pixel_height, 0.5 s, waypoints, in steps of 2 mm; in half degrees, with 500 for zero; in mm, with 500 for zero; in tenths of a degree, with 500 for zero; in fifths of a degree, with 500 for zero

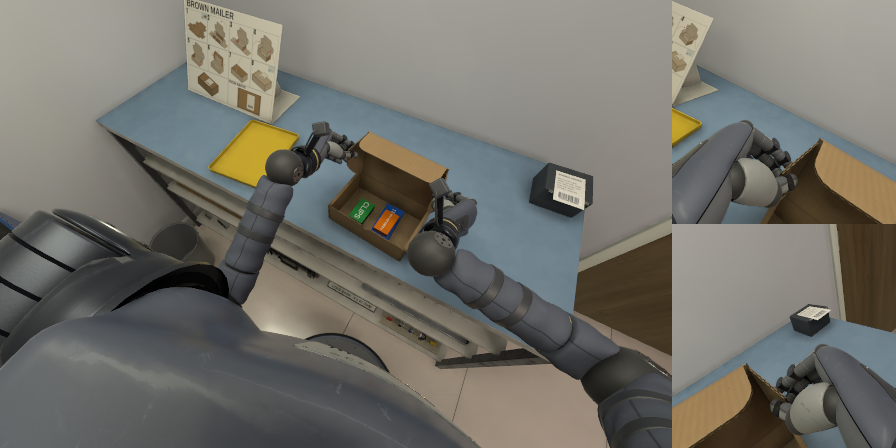R 238 483 349, -9 57 82, 99 -3 12, 0, tips 17 39 124, 22 55 127, 4 51 125, -12 49 120, -27 49 109. L 43 482 487, 80 57 18, 20 3 -98, 0, tips 17 -41 124, 21 -57 126, 3 -53 125, -12 -47 121, -27 -50 110. Base. Head 26 60. Camera 1452, 0 87 50, 100 0 0

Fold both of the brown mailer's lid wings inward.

R431191484505525501500t499514495i498487495m501497498r500499500l500501500 L359156484501470494500t499485494i499512496m501506497r500500500l500500500 B500500501
